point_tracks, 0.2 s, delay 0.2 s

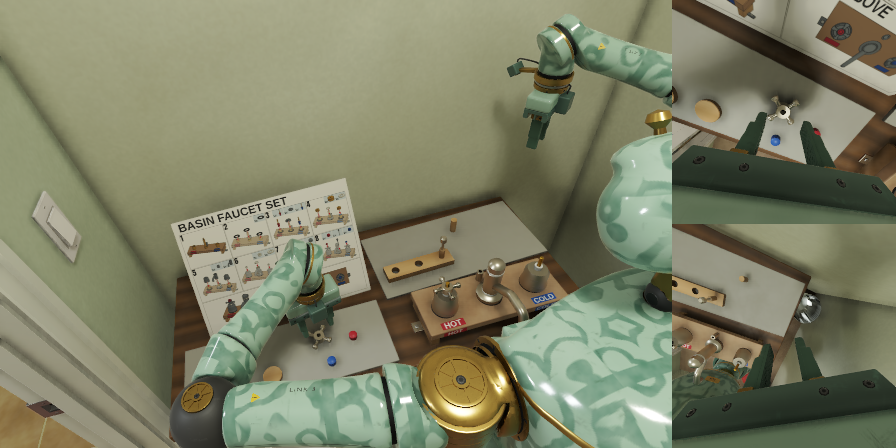R 441 -189 895, 11 71 70, 65 -59 49, 32. L -40 217 872, 10 71 70, 89 -38 25, 48. Base. Camera 1675, -10 -71 -70
0: (549.4, 85.9, 0.811)
1: (530.5, 142.9, 0.882)
2: (540.0, 131.7, 0.907)
10: (307.8, 290.8, 0.788)
11: (330.3, 317.2, 0.880)
12: (301.8, 331.1, 0.863)
base: (0.000, 0.000, 0.000)

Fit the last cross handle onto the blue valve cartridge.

0: (549.4, 85.9, 0.811)
1: (530.6, 143.0, 0.882)
2: (540.1, 131.7, 0.907)
10: (309.1, 294.9, 0.798)
11: (331.1, 320.5, 0.890)
12: (302.8, 334.2, 0.873)
